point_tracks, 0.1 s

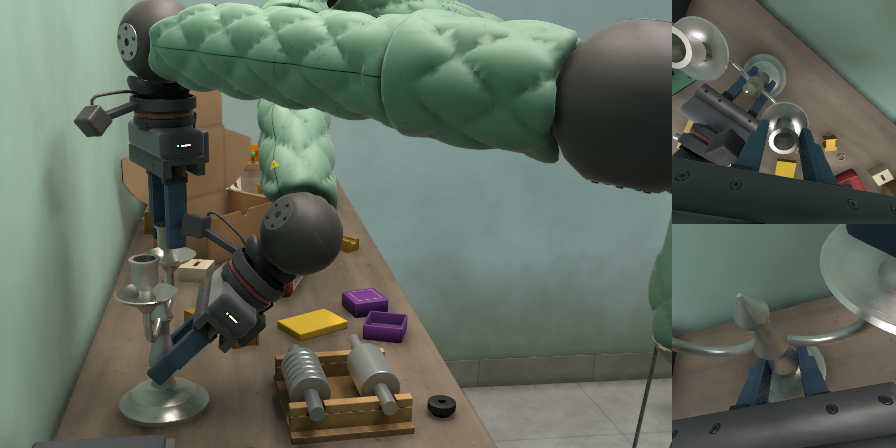R -188 151 868, -73 68 11, -10 -27 96, 30. L -187 9 891, -2 96 27, -53 -24 82, 36. Base. Camera 436, 2 -96 -27
0: (241.1, 288.3, 0.855)
1: (159.8, 372.3, 0.844)
2: (164.6, 352.3, 0.892)
10: (163.3, 124.0, 0.859)
11: (159.2, 225.1, 0.914)
12: (176.8, 237.4, 0.868)
base: (0.000, 0.000, 0.000)

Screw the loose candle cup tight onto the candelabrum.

0: (241.1, 288.3, 0.854)
1: (159.9, 371.0, 0.847)
2: (164.2, 353.2, 0.889)
10: (163.0, 124.0, 0.859)
11: (149.4, 227.4, 0.905)
12: (186.8, 235.2, 0.877)
